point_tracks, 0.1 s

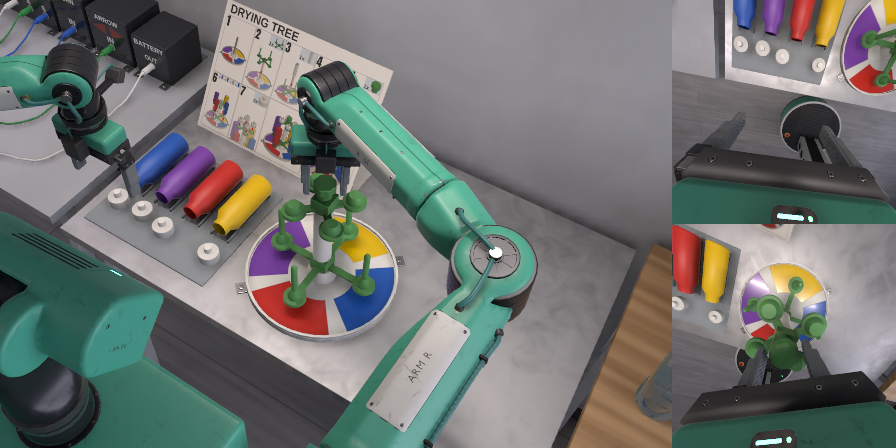R -19 -64 1172, -4 64 77, 100 3 2, 51. L -384 -82 1147, -2 62 78, 86 41 -31, 110. Base. Camera 1141, 4 -62 -78
0: (325.7, 133.6, 1.079)
1: (303.1, 184.8, 1.171)
2: (344.8, 186.2, 1.172)
10: (85.9, 120.7, 1.053)
11: (134.8, 189.4, 1.127)
12: (76.0, 158.8, 1.167)
base: (0.000, 0.000, 0.000)

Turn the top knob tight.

0: (325.7, 133.7, 1.079)
1: (317.2, 185.4, 1.172)
2: (330.7, 185.8, 1.172)
10: (85.9, 120.7, 1.053)
11: (134.8, 189.4, 1.127)
12: (75.9, 158.8, 1.167)
